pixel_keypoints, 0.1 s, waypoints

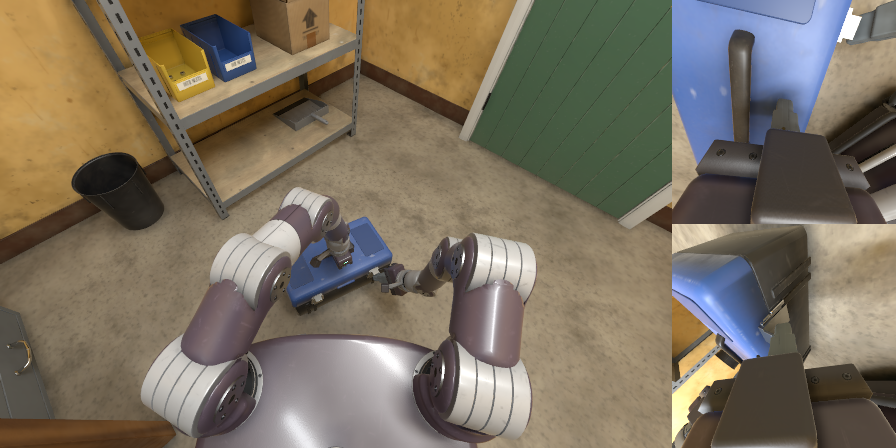R 151 190 1027, -53 8 85, 33 94 12, 0. L 17 139 997, 7 53 84, 44 75 -50, 0. Camera 1091, 0 -57 -82

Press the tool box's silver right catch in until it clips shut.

R569589484543578485546589486 L502534489506564487503553492
